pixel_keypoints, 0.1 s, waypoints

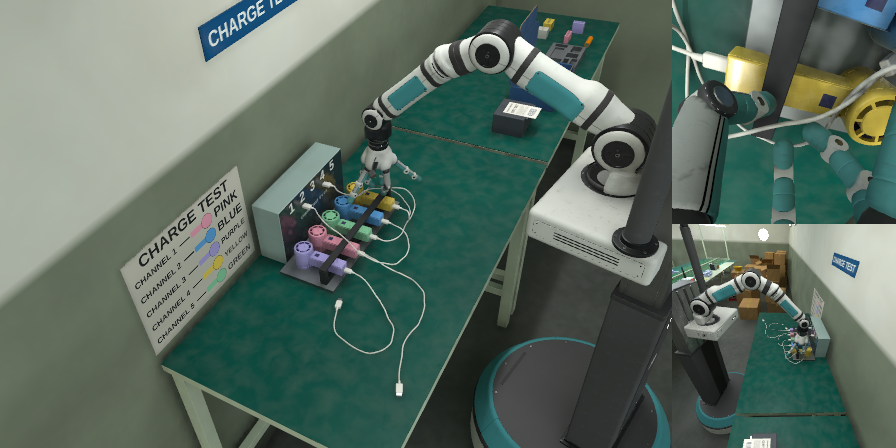R 133 -113 1861, 7 76 65, -38 -58 72, 32, tips 0 -24 147, 113 -37 129, 14 19 147, -15 20 147, -113 -37 129. Base. Camera 1218, -7 -76 -65

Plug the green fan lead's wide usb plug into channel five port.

R541394501547451499538435502t500499500i499500500m499499500r501499500l500500500
